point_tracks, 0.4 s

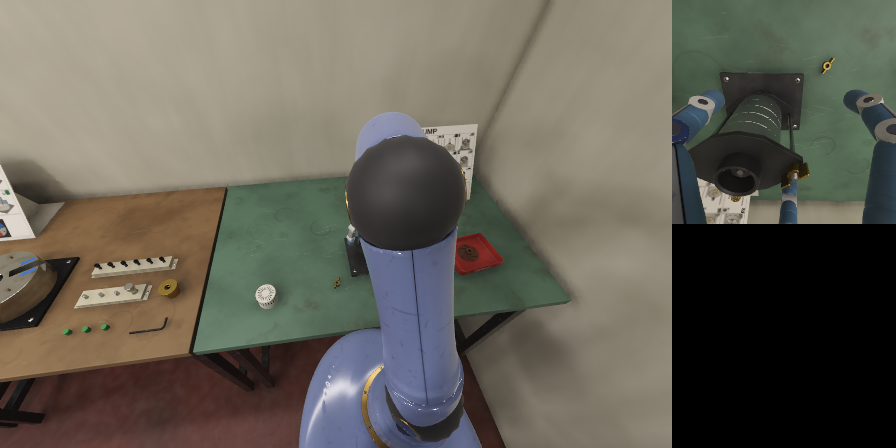R 96 11 702, 0 66 75, -93 -28 24, 129, tips 0 -71 147, 61 36 147, -61 44 145. Base. Head -9 49. Camera 1617, 0 -66 -75
0: (375.5, 194.5, 0.611)
1: (397.0, 234.7, 0.684)
2: (344.6, 219.5, 0.719)
3: (0.000, -0.071, 0.147)
4: (0.061, 0.036, 0.147)
5: (-0.061, 0.044, 0.145)
base: (0.000, 0.000, 0.000)
head: (-0.149, 0.851)

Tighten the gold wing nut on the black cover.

0: (375.9, 203.3, 0.591)
1: (396.3, 243.3, 0.665)
2: (345.9, 228.0, 0.699)
4: (0.062, 0.036, 0.147)
5: (-0.063, 0.036, 0.146)
base: (0.000, 0.000, -0.001)
